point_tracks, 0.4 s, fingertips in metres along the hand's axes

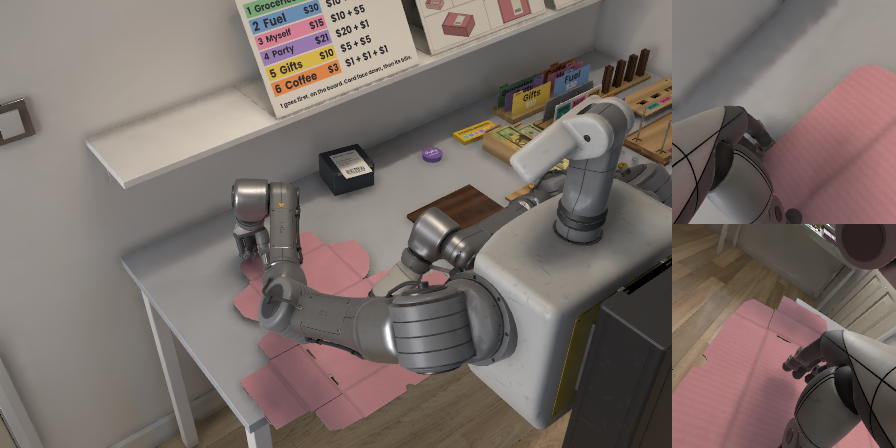R 121 217 1535, 6 78 62, -89 33 -32, 104, tips 9 -10 133, 25 112 135, 7 112 136, -11 113 131. L -174 100 1745, 21 92 33, 43 22 -88, 34, tips 14 -16 125, 17 -86 126, 7 -47 80, -11 -43 71. Base. Camera 1198, -3 -77 -63
0: (392.1, 285.2, 1.460)
1: (418.2, 315.9, 1.554)
2: (367.1, 338.1, 1.515)
3 thumb: (0.009, -0.010, 0.133)
4 index: (0.025, 0.112, 0.135)
5 middle: (0.007, 0.112, 0.136)
6 ring: (-0.011, 0.113, 0.131)
10: (249.5, 218.5, 1.705)
11: (265.8, 268.2, 1.721)
12: (258.2, 262.0, 1.769)
13 thumb: (0.014, -0.016, 0.125)
14 index: (0.017, -0.086, 0.126)
15 middle: (0.007, -0.047, 0.080)
16 ring: (-0.011, -0.043, 0.071)
base: (0.000, 0.000, 0.000)

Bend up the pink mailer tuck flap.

0: (364.3, 255.4, 1.520)
1: (391.7, 287.5, 1.612)
2: (340.7, 306.5, 1.577)
5 middle: (0.006, 0.113, 0.135)
10: (249.7, 218.9, 1.706)
11: (266.0, 268.5, 1.722)
12: (258.4, 262.4, 1.769)
13 thumb: (0.014, -0.015, 0.125)
14 index: (0.016, -0.086, 0.126)
